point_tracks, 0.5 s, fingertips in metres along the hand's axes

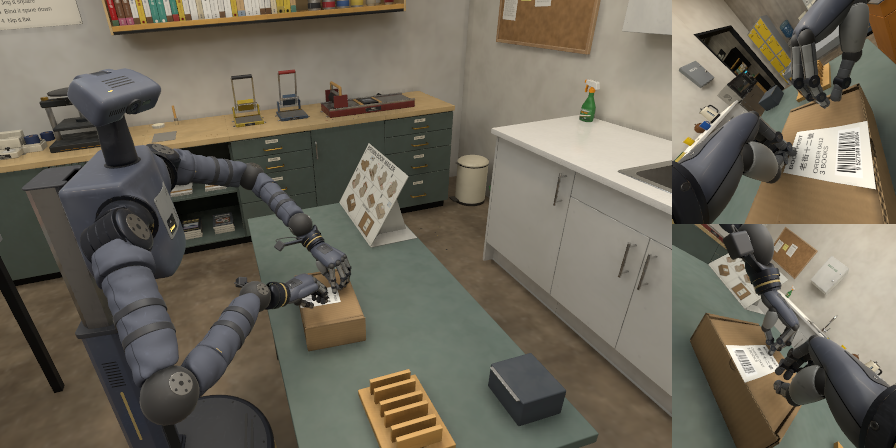R -64 211 1193, 39 63 68, 57 -74 36, 6, tips 15 36 124, 22 58 125, 4 58 125, -13 59 122, -28 61 110. L 1 188 1282, 30 93 21, -59 2 80, 0, tips 14 -50 116, 25 -47 124, 3 -47 123, -13 -51 122, -27 -53 109. Base. Camera 1664, -6 -88 -47
0: (291.7, 276.2, 1.112)
1: (308.8, 304.0, 1.188)
2: (314.5, 296.3, 1.198)
3 thumb: (0.015, 0.036, 0.124)
4 index: (0.022, 0.058, 0.125)
5 middle: (0.004, 0.058, 0.125)
6 ring: (-0.013, 0.059, 0.122)
7 little: (-0.028, 0.061, 0.110)
10: (323.0, 249.5, 1.258)
11: (333.5, 286.7, 1.290)
12: (337.5, 287.4, 1.274)
13 thumb: (0.014, -0.050, 0.116)
14 index: (0.025, -0.047, 0.124)
15 middle: (0.003, -0.047, 0.123)
16 ring: (-0.013, -0.051, 0.122)
17 little: (-0.027, -0.053, 0.109)
base: (0.000, 0.000, 0.000)

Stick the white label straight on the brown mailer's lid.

0: (267.3, 273.1, 1.137)
1: (293.2, 299.2, 1.206)
2: (303.2, 286.9, 1.208)
3 thumb: (0.015, 0.027, 0.124)
4 index: (0.021, 0.066, 0.125)
5 middle: (0.004, 0.066, 0.125)
6 ring: (-0.013, 0.067, 0.122)
7 little: (-0.028, 0.069, 0.110)
10: (322.9, 253.8, 1.264)
11: (332.5, 290.9, 1.297)
12: (336.6, 291.7, 1.282)
13 thumb: (0.009, -0.040, 0.120)
14 index: (0.027, -0.053, 0.126)
15 middle: (0.002, -0.050, 0.126)
